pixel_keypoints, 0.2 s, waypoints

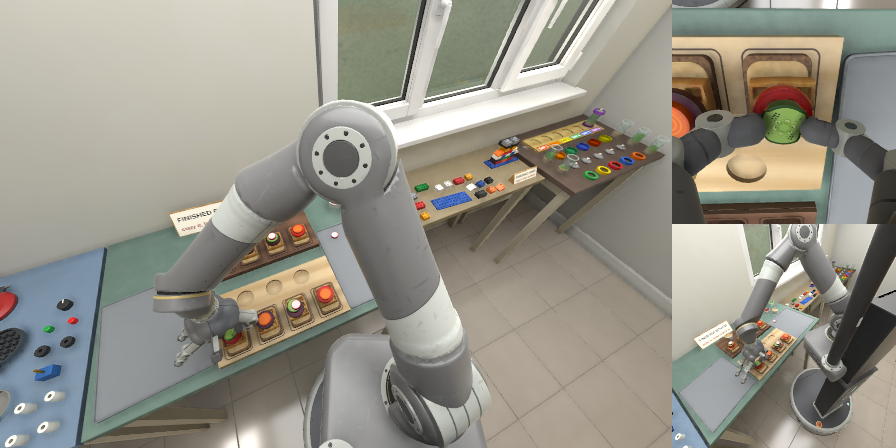R -285 292 672, -3 62 79, -93 27 -24, 26, tips 0 -26 158, 30 122 159, 0 23 161, -30 117 164. Base. Camera 778, 0 -61 -79

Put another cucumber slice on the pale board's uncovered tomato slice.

R378637496406653499382666494t500490501i500500500m500510499r500504497 B500500500
